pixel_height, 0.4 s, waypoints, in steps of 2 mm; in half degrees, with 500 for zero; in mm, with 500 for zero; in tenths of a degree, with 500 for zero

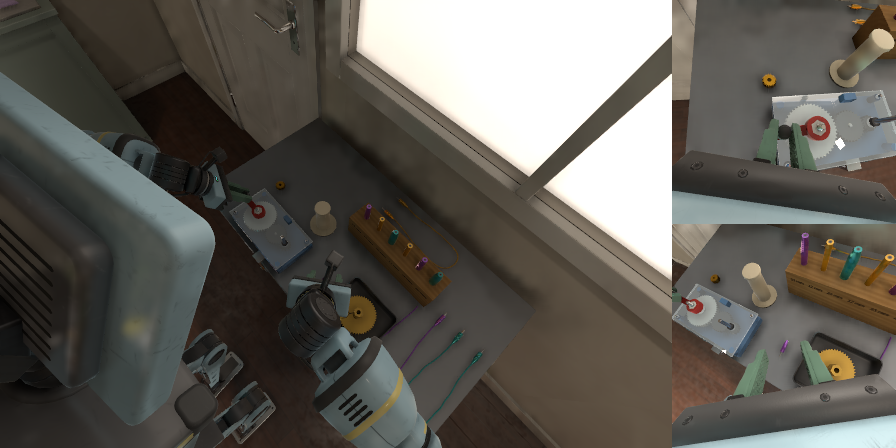R -13 643 186, 9 81 58, 99 0 -16, 45. L -237 715 439, 56 80 23, 39 -1 -92, 16. Base. Camera 1574, 1 90 44, 100 -2 0

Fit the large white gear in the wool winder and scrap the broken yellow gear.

R324277465 L244194429500500501520 B500500500
